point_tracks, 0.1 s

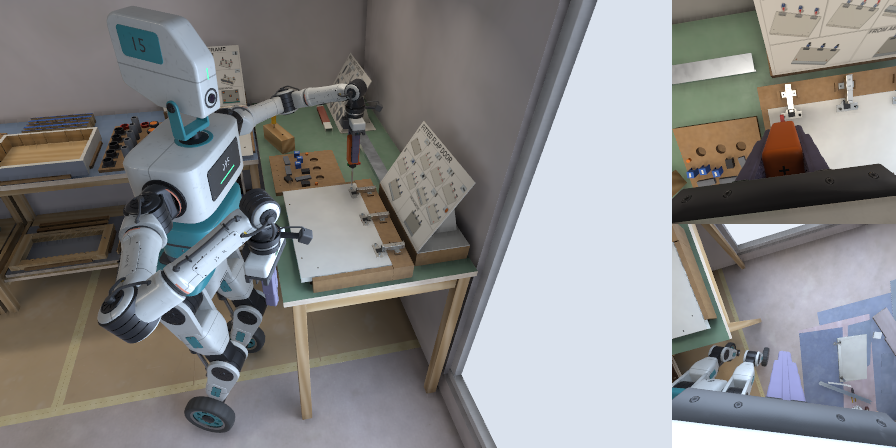R -145 170 964, -1 77 64, -19 62 -76, 0. L 65 -257 1611, -1 77 64, 21 62 -75, 42. Base. Camera 1028, 1 -77 -64
0: (265.9, 260.3, 0.887)
1: (272.4, 294.9, 0.971)
2: (269.7, 301.6, 0.956)
10: (353.3, 126.1, 1.535)
11: (354.1, 159.3, 1.588)
12: (350.1, 151.1, 1.634)
base: (0.000, 0.000, 0.000)

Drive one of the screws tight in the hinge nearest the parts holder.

0: (265.8, 260.4, 0.887)
1: (272.2, 294.9, 0.971)
2: (269.5, 301.6, 0.956)
10: (352.7, 127.5, 1.537)
11: (352.2, 157.8, 1.606)
12: (350.8, 154.9, 1.622)
